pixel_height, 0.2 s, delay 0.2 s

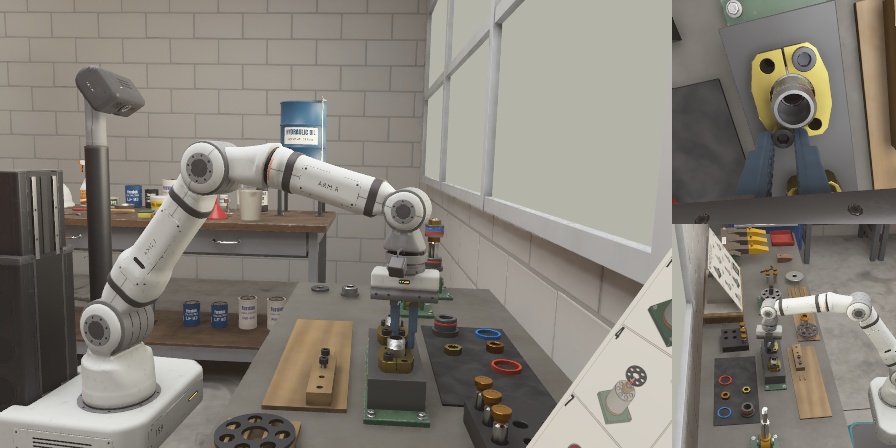R 122 306 852, 1 100 0, -98 1 20, 16. Base. Camera 397, 0 13 99, 100 -2 0

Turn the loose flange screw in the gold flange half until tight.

R406340091500609500495 B500500500
